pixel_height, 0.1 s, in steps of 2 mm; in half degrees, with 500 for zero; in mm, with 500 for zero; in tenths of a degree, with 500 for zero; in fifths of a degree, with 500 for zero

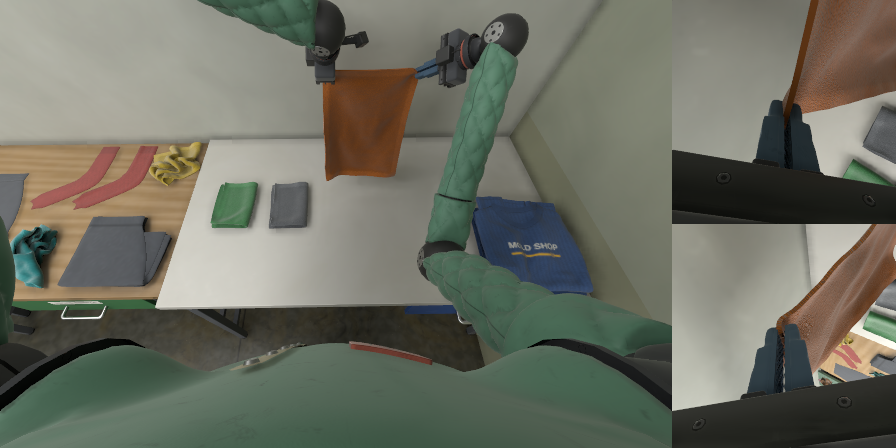R 230 412 733, -57 63 53, 0 64 -77, 4. L -26 411 731, 0 77 64, 0 64 -77, 3. Base. Head 0 58. Camera 1675, 0 85 52, 100 0 0

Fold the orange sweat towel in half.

R418075620500500500502 L327075621501500500501 B500500500 E500500
